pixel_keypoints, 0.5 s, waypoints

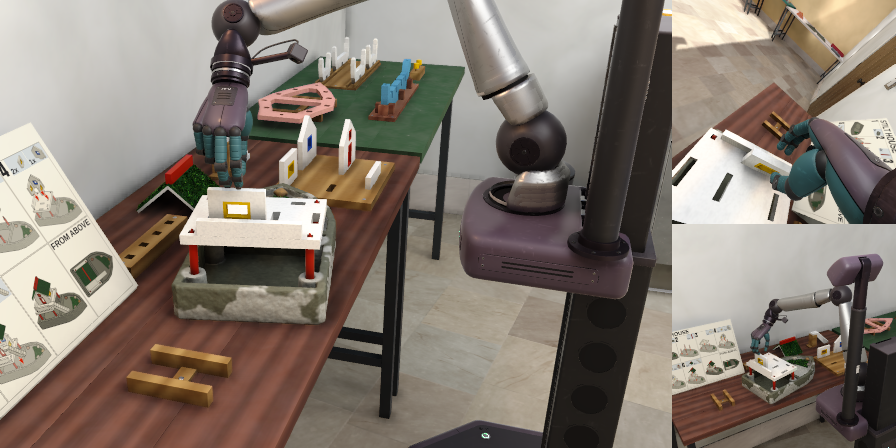R -153 -77 1111, 2 91 42, -13 42 -90, 34, tips 15 22 124, 24 71 125, 6 71 125, -10 40 66, -21 39 60. Camera 635, 1 -90 -43

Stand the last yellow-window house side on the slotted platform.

R420288636434383624410395635t500500500i500500500m500500500r500500500l499500500
